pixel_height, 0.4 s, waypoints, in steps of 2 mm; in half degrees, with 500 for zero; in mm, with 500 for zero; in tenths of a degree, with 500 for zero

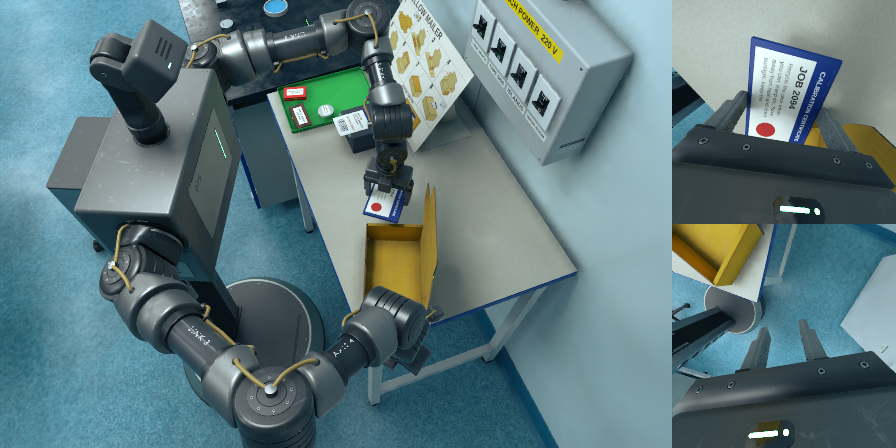R 70 1031 305, 2 99 13, 78 7 -62, 40. L 77 1125 760, 0 100 1, 94 1 -33, 95. Base. Camera 2121, -5 86 51, 100 5 0

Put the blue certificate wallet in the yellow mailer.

R396353545 L394250497499471499496
